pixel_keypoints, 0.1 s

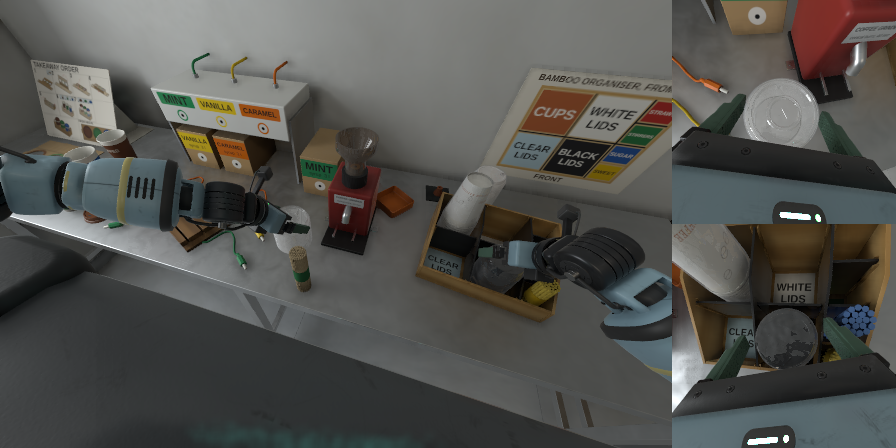R 395 74 566, 9 11 99, 99 13 -11, 104. L -121 -13 651, 42 12 90, 77 48 -42, 101. Base. Head 17 49. Camera 594, 0 -66 -75

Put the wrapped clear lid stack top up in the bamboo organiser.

R731530424654528441714538440 L416457435467489446436458445 E500500
